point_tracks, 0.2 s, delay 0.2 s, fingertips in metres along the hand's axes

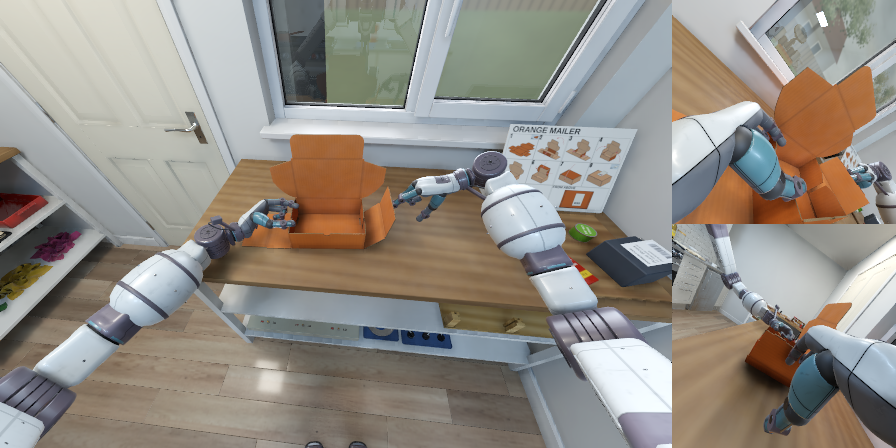R 235 -41 742, -45 59 67, -89 -31 -32, 65, tips 22 -1 153, 22 114 154, 9 54 93. L -149 -31 756, 100 7 6, -1 74 -67, 44, tips 31 -12 154, 26 -98 155, 8 -54 91. Base. Head 0 48. Camera 621, 0 -67 -74
0: (432.7, 184.8, 0.661)
1: (415.9, 214.6, 0.756)
2: (395.6, 206.2, 0.728)
3 thumb: (0.022, -0.001, 0.153)
4 index: (0.022, 0.114, 0.154)
5 middle: (0.009, 0.054, 0.093)
10: (254.5, 211.1, 0.749)
11: (289.3, 220.7, 0.735)
12: (292.1, 207.3, 0.777)
13 thumb: (0.031, -0.012, 0.154)
14 index: (0.026, -0.098, 0.155)
15 middle: (0.008, -0.054, 0.091)
base: (0.000, 0.000, 0.000)
head: (0.000, 0.839)

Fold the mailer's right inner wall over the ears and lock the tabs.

0: (417.1, 185.5, 0.667)
1: (392.0, 211.3, 0.749)
2: (382.6, 205.4, 0.730)
3 thumb: (0.023, 0.028, 0.154)
4 index: (0.024, 0.083, 0.153)
5 middle: (0.009, 0.054, 0.087)
10: (255.6, 213.4, 0.758)
11: (289.7, 223.6, 0.742)
12: (292.7, 209.1, 0.789)
13 thumb: (0.021, -0.011, 0.153)
14 index: (0.021, -0.105, 0.155)
15 middle: (0.009, -0.054, 0.091)
